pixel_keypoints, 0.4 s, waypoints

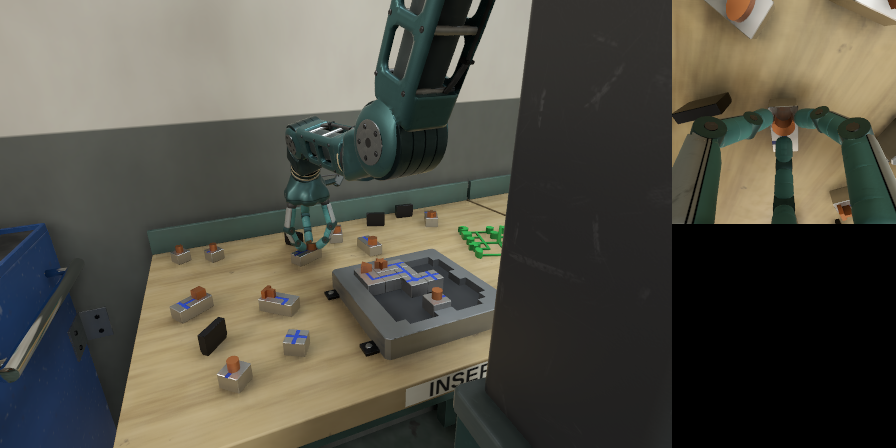R -56 38 822, 5 93 35, 22 34 -92, 26, tips 0 -22 152, 18 11 152, -18 11 152. Base. Camera 366, -5 -93 -36

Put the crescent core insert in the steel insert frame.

R469445499472519495475528505t500505500i496498500m504498500 B500500500
